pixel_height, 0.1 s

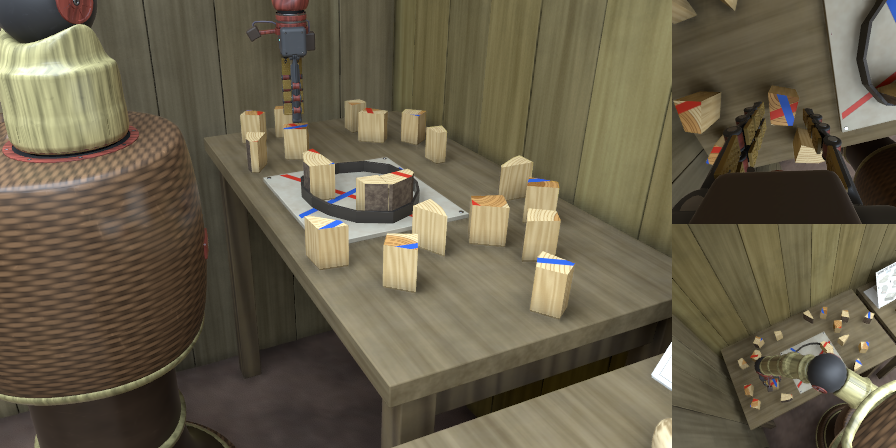R -96 386 1347, 0 100 0, 16 0 -99, 55. Base. Camera 497, -1 44 90, 100 1 0

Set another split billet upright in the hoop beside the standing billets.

R294113101 B500500500
